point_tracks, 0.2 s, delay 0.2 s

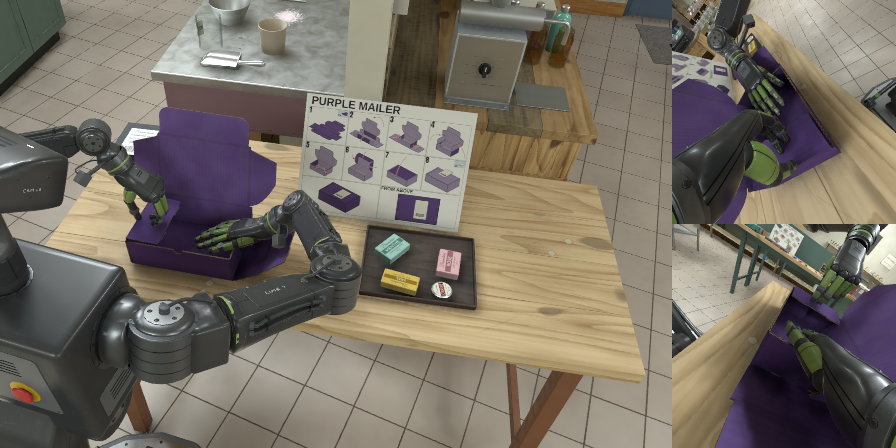R -233 91 1390, -28 77 58, -95 -32 -3, 27, tips 53 105 74, 26 141 101, 4 153 102, -18 145 97, -40 123 85. L -439 -14 1360, -15 69 71, -97 -23 1, 20, tips 15 -27 124, 24 -68 121, 6 -56 120, -10 -40 60, -21 -40 54. Base. Camera 1051, 5 -71 -70
0: (246.2, 222.3, 1.320)
1: (246.2, 264.4, 1.390)
2: (227.2, 258.1, 1.389)
3: (0.053, 0.105, 0.074)
4: (0.026, 0.141, 0.101)
5: (0.004, 0.153, 0.102)
6: (-0.018, 0.145, 0.097)
7: (-0.040, 0.123, 0.085)
10: (141.6, 178.4, 1.275)
11: (137.5, 214.9, 1.361)
12: (154.3, 218.8, 1.360)
13: (0.015, -0.027, 0.124)
14: (0.024, -0.068, 0.121)
15: (0.006, -0.056, 0.120)
16: (-0.010, -0.040, 0.060)
17: (-0.021, -0.040, 0.054)
base: (0.000, 0.000, 0.000)

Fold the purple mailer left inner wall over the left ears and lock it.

0: (246.2, 221.5, 1.325)
1: (246.3, 263.7, 1.394)
2: (227.2, 257.4, 1.393)
3: (0.053, 0.105, 0.075)
4: (0.026, 0.143, 0.097)
6: (-0.018, 0.145, 0.098)
7: (-0.040, 0.122, 0.086)
10: (140.3, 177.4, 1.281)
11: (141.8, 215.3, 1.366)
12: (150.1, 217.1, 1.365)
13: (0.017, -0.048, 0.117)
14: (0.023, -0.057, 0.122)
15: (0.006, -0.058, 0.122)
16: (-0.010, -0.041, 0.057)
17: (-0.021, -0.041, 0.052)
